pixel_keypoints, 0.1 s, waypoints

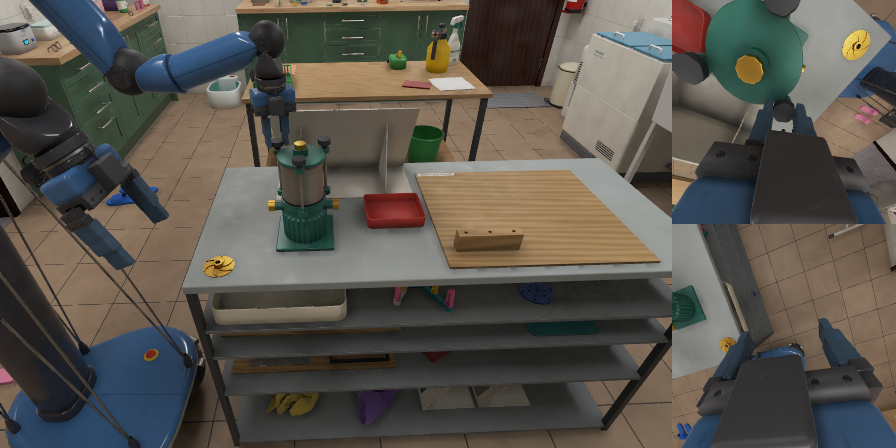R -278 15 580, 44 75 49, -11 59 -80, 94. L -142 -201 982, 0 81 59, -94 21 -28, 30. Base. Camera 682, -1 -80 -59

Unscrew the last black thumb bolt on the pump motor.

R241412499 L435300500438376501443372500 B500500500
